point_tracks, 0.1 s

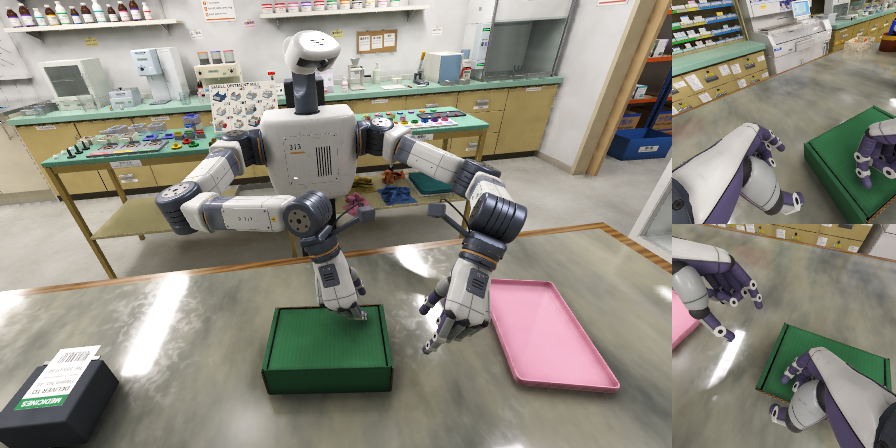R 54 160 629, 45 50 74, 2 82 -57, 20, tips 14 23 125, 15 71 125, 6 44 74, -10 40 66, -21 39 60. L 160 181 539, -41 72 57, 16 -56 82, 44, tips 15 -7 125, 15 -87 126, 6 -44 74, -10 -40 66, -21 -39 60. Base. Camera 569, -5 -84 -53
0: (334.8, 280.1, 0.540)
1: (360.6, 291.9, 0.641)
2: (361.9, 310.6, 0.618)
3: (0.014, 0.023, 0.125)
4: (0.015, 0.071, 0.125)
5: (0.006, 0.044, 0.074)
6: (-0.010, 0.040, 0.066)
7: (-0.021, 0.039, 0.060)
10: (471.0, 284.9, 0.471)
11: (424.7, 311.8, 0.565)
12: (427.8, 341.9, 0.513)
13: (0.015, -0.007, 0.125)
14: (0.015, -0.087, 0.126)
15: (0.006, -0.044, 0.074)
16: (-0.010, -0.040, 0.066)
17: (-0.021, -0.039, 0.060)
base: (0.000, 0.000, 0.000)

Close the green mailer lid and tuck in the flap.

0: (335.2, 280.2, 0.542)
1: (360.6, 291.4, 0.643)
2: (361.9, 310.8, 0.620)
3: (0.015, 0.023, 0.125)
4: (0.014, 0.074, 0.126)
10: (471.2, 285.6, 0.471)
11: (424.8, 312.3, 0.565)
12: (428.0, 342.5, 0.513)
14: (0.015, -0.088, 0.126)
15: (0.007, -0.044, 0.074)
